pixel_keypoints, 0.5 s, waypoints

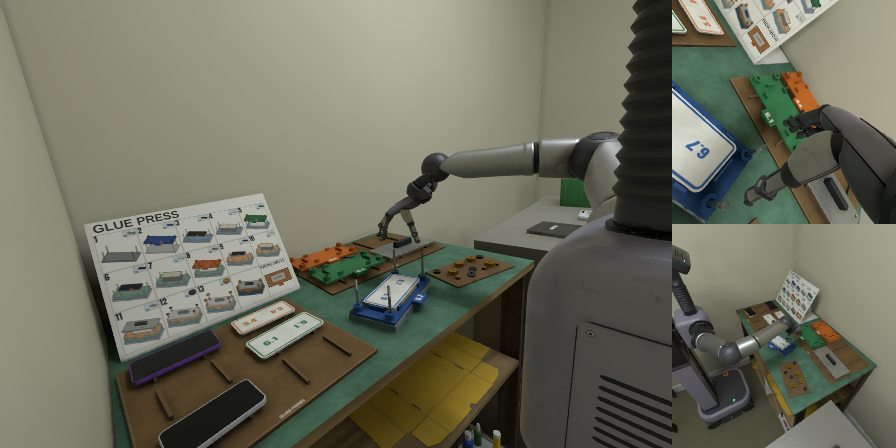R 164 38 789, 7 99 16, -82 -3 57, 81, tips 12 -10 103, 17 87 105, 3 89 106, -11 89 102. Base. Camera 366, -10 -97 -24

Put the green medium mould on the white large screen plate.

R558452498580522499544518499t500500500i500502500m500500500r500499500 B527454500
